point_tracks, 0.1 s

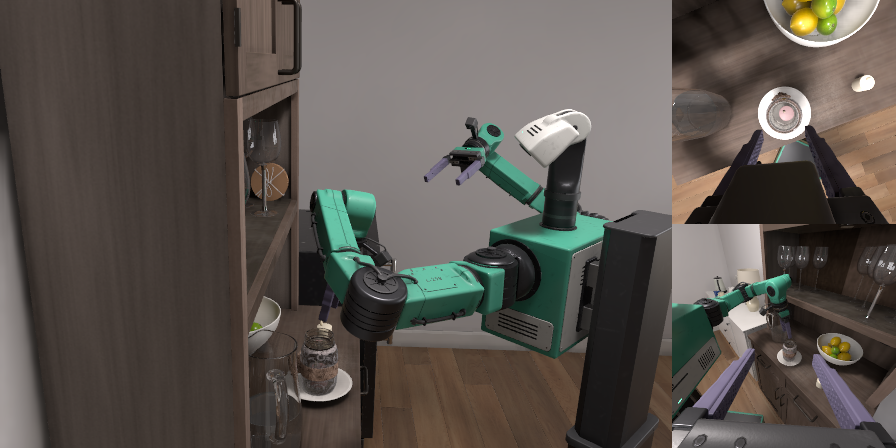R 266 -112 1421, -63 52 -58, -73 -13 67, 80. L -14 177 1208, -24 91 34, 30 -26 91, 57. Camera 700, 2 -96 -27
0: (467.0, 155.8, 1.491)
1: (460.6, 179.4, 1.388)
2: (425.9, 176.1, 1.455)
10: (342.2, 256.5, 1.166)
11: (333.9, 300.2, 1.243)
12: (322.2, 315.0, 1.172)

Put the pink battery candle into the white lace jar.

0: (467.6, 155.7, 1.490)
1: (461.1, 179.3, 1.387)
2: (426.5, 175.9, 1.454)
10: (355.3, 244.3, 1.145)
11: (344.0, 285.6, 1.235)
12: (326.9, 303.2, 1.145)
